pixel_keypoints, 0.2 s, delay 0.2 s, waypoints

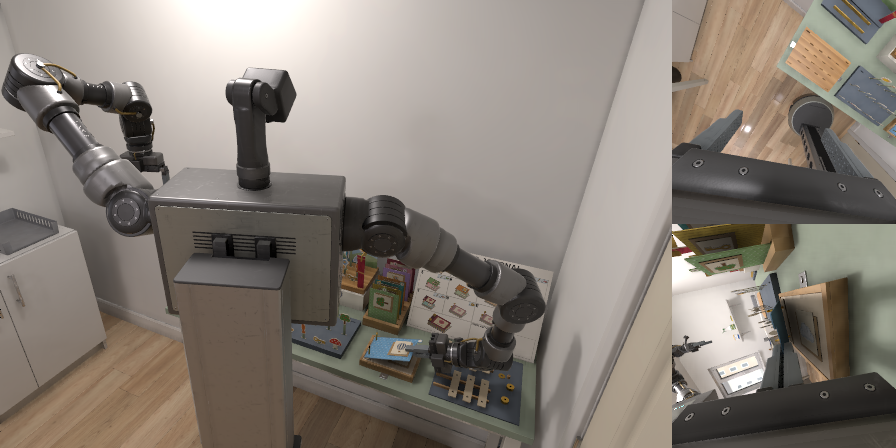R 228 389 1304, -88 6 48, 24 91 33, 3. L -571 -97 1286, -3 89 45, 100 6 -6, 110. Base. Camera 1797, 3 -89 -45

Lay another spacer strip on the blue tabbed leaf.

R611692500570671493575701507 L306394500 B500500501
